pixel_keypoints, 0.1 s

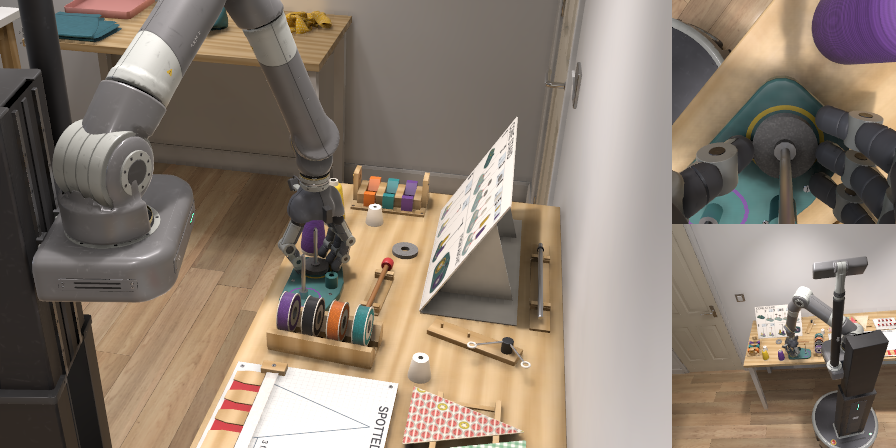R -44 73 1780, 0 86 51, 88 -23 41, 49, tips 0 -36 176, 30 33 178, 0 36 179, -30 33 178. Base. Camera 1010, 1 -86 -51

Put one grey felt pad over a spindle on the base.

R478479501465558502492546500t500501500i500500500m500499500r500500500 B500500500
